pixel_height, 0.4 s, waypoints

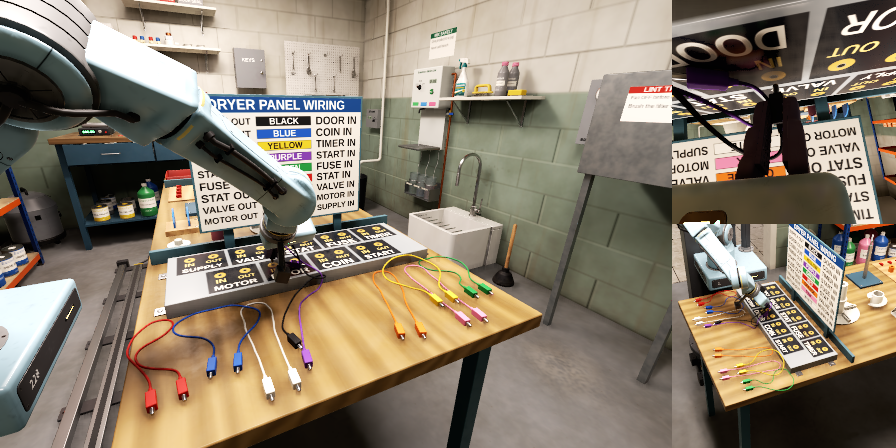R -137 291 605, -31 78 54, -87 0 -50, 11. Base. Camera 358, 0 35 94, 100 -1 0

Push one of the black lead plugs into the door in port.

R270253061499500500490 B500500500
